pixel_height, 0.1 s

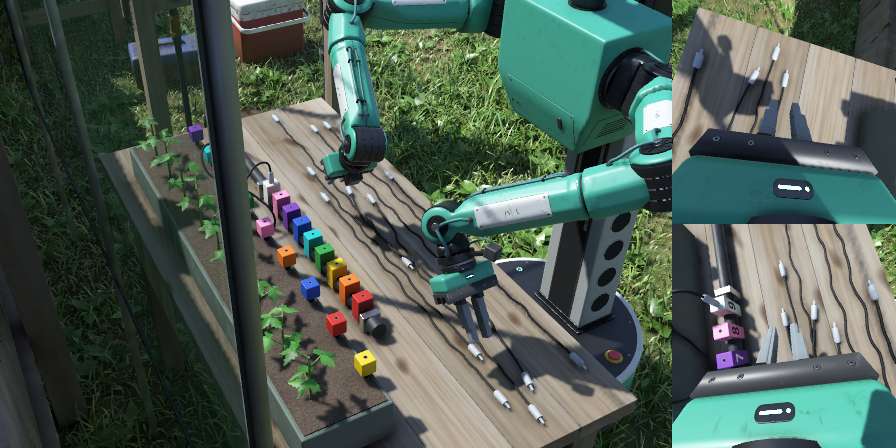R -13 1030 1494, -30 77 56, 92 7 40, 19. L 243 1028 997, 29 78 -55, -86 -5 -52, 19. Base. Camera 1123, -1 61 79, 100 1 0

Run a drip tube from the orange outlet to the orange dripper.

R335188062511493499500 L488358062493506491500 B500500500
